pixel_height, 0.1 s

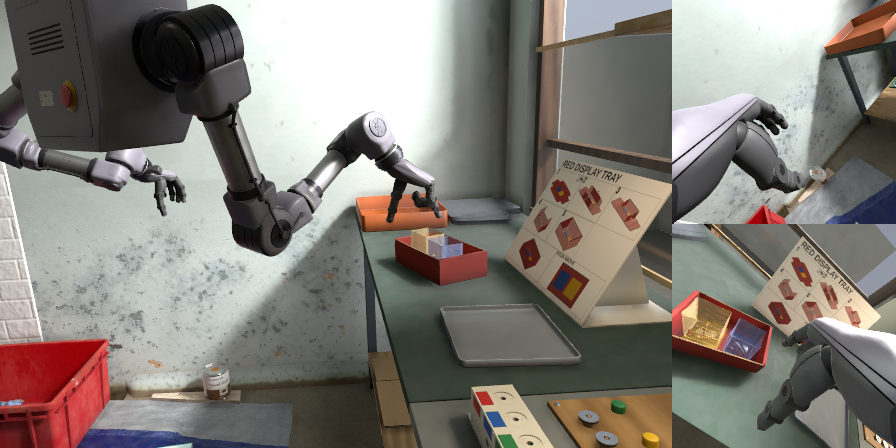R 166 273 1114, 0 100 0, 99 0 12, 71, tips 15 -12 123, 26 104 125, 5 43 74, -11 40 66, -27 38 59. L -492 280 1434, 8 97 23, -31 24 -92, 70, tips 15 -4 124, 24 -89 125, 5 -89 125, -15 -90 122, -37 -90 109. Base. Camera 450, -1 25 97, 100 5 0

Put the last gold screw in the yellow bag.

done
